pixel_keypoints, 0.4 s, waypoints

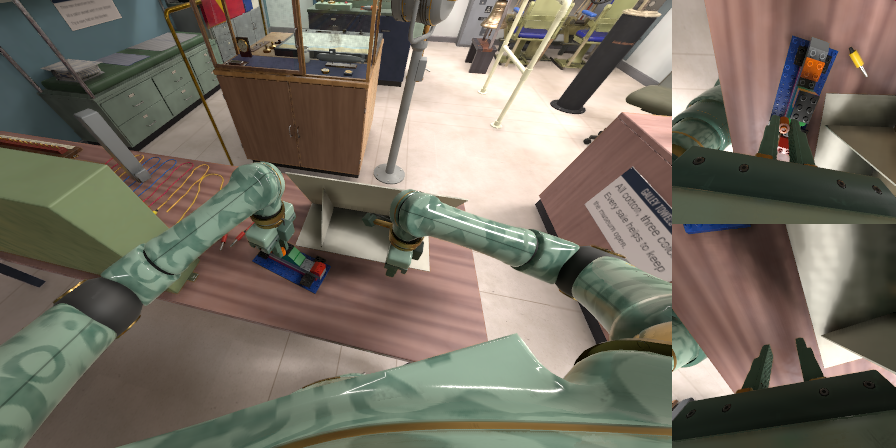R 145 107 578, -1 61 79, 33 -74 58, 34. L -138 62 559, 0 63 78, 41 -71 57, 14. Base. Camera 614, 0 -62 -79

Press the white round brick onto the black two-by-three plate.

R610532501592584500593556501 L437484536450526524446535539
